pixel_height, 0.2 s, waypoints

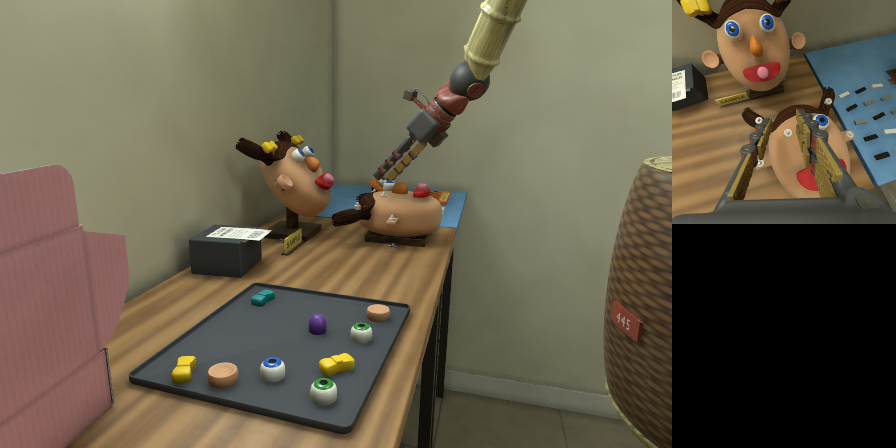R 121 182 1173, -57 74 36, 53 -1 85, 40. Camera 360, 0 26 97, 100 0 0

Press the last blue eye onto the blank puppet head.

R379175175499484498508
